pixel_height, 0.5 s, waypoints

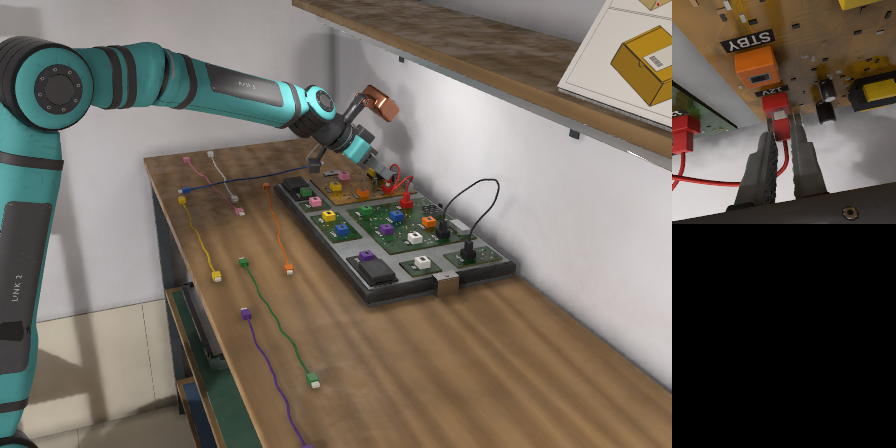R 98 536 1450, 69 67 27, -36 0 93, 13. Base. Camera 616, 0 41 91, 100 1 0

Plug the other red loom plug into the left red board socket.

R383172077500500499497 B500500500
